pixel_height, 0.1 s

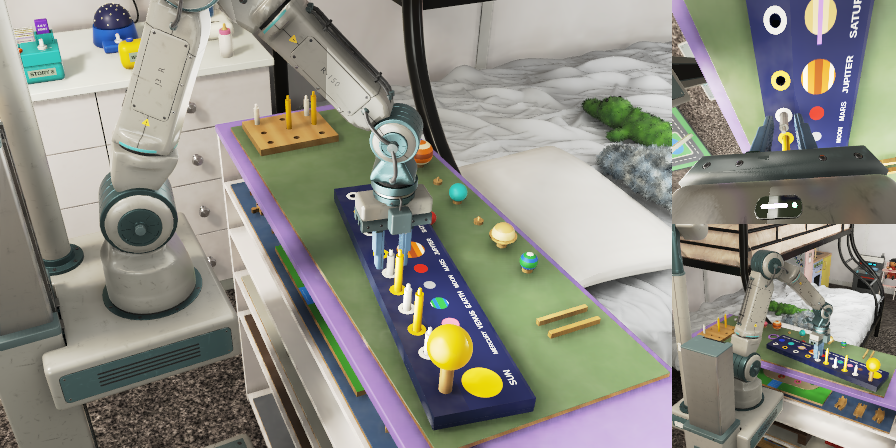R 82 690 932, 0 100 0, 97 0 23, 29. Base. Camera 754, -1 56 83, 100 1 0

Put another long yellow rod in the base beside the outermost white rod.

R389243090500500500500 B500500500
